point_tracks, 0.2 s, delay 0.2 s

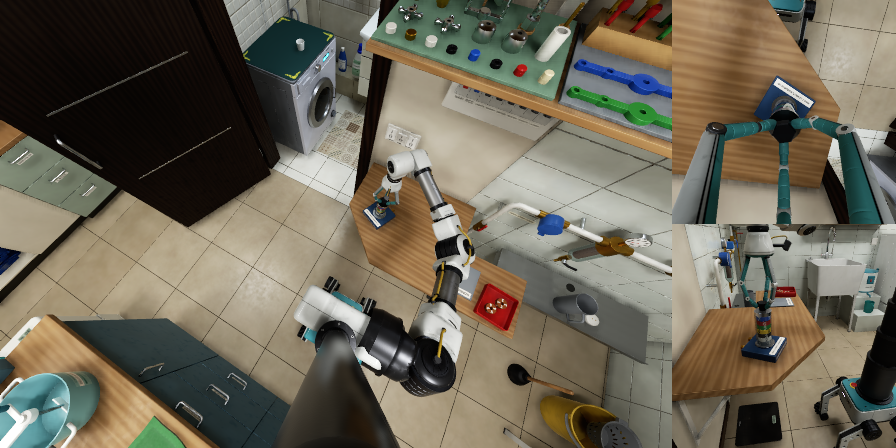R 234 -114 1116, 1 36 93, -62 -73 29, 25, tips 0 -18 198, 16 9 198, -17 10 198. Base. Camera 1964, 0 -36 -93
0: (388.8, 186.8, 1.004)
1: (386.8, 202.8, 1.109)
2: (380.5, 196.2, 1.122)
3: (0.000, -0.018, 0.198)
4: (0.016, 0.009, 0.198)
5: (-0.017, 0.010, 0.198)
base: (0.000, 0.000, 0.000)

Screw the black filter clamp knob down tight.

0: (389.0, 186.7, 1.003)
1: (387.4, 202.7, 1.109)
2: (380.0, 195.9, 1.122)
3: (0.000, -0.021, 0.198)
4: (0.018, 0.011, 0.199)
5: (-0.019, 0.011, 0.199)
